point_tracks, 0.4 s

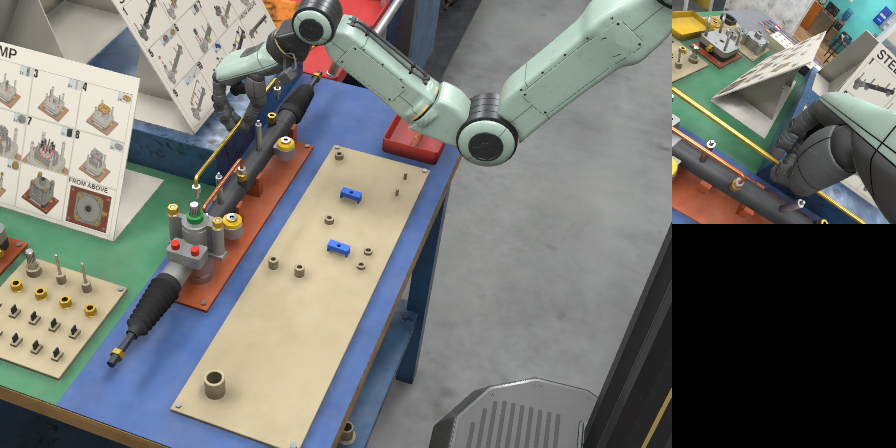R -173 -185 1575, -9 73 67, -94 -28 18, 3, tips 19 45 148, 30 67 150, 8 67 150, -14 51 68. Camera 2034, 5 -73 -68
0: (239.5, 62.3, 1.494)
1: (244.1, 121.4, 1.573)
2: (232.5, 118.2, 1.577)
3: (0.019, 0.045, 0.148)
4: (0.030, 0.067, 0.150)
5: (0.008, 0.067, 0.150)
6: (-0.014, 0.051, 0.068)

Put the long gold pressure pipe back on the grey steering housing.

0: (235.7, 77.7, 1.516)
1: (239.1, 135.0, 1.595)
2: (229.0, 132.0, 1.599)
3: (0.020, 0.055, 0.145)
4: (0.030, 0.064, 0.148)
5: (0.007, 0.062, 0.148)
6: (-0.013, 0.051, 0.068)
